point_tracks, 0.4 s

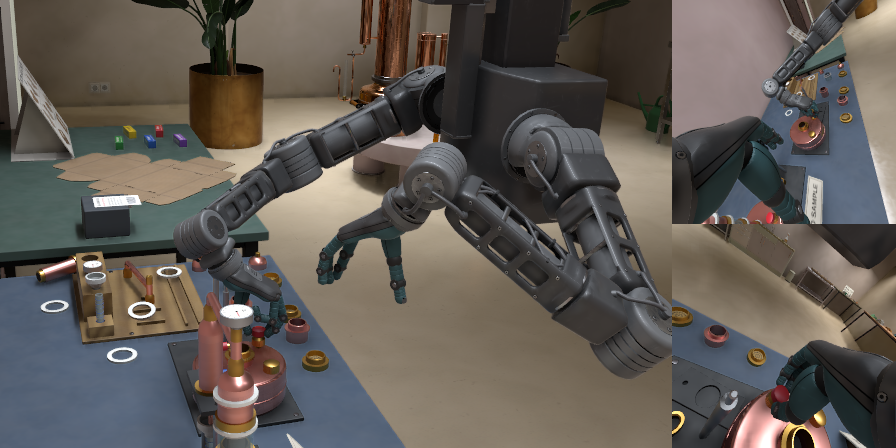R -145 195 1586, -5 94 35, 99 -1 15, 21, tips 15 28 124, 23 65 125, 7 64 125, -10 40 66. L 45 89 1258, -5 94 35, 81 24 -53, 96, tips 15 12 123, 21 -106 124, 4 -106 125, -13 -107 122. Base. Camera 851, 5 -94 -35
0: (258.4, 268.6, 1.544)
1: (246.3, 327.9, 1.582)
2: (268.5, 327.4, 1.589)
3: (0.015, 0.028, 0.124)
4: (0.023, 0.065, 0.125)
5: (0.007, 0.064, 0.125)
6: (-0.010, 0.040, 0.066)
10: (370.8, 207.0, 1.216)
11: (398.9, 294.5, 1.227)
12: (333.6, 272.6, 1.289)
13: (0.015, 0.012, 0.123)
14: (0.021, -0.106, 0.124)
15: (0.004, -0.106, 0.125)
16: (-0.013, -0.107, 0.122)
base: (0.000, 0.000, 0.000)

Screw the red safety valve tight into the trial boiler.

0: (258.4, 268.9, 1.545)
1: (250.5, 327.4, 1.587)
2: (263.5, 328.4, 1.586)
3: (0.015, 0.037, 0.122)
4: (0.023, 0.062, 0.124)
5: (0.006, 0.059, 0.123)
6: (-0.010, 0.040, 0.064)
10: (370.8, 207.0, 1.216)
11: (398.8, 294.5, 1.228)
12: (333.6, 272.5, 1.289)
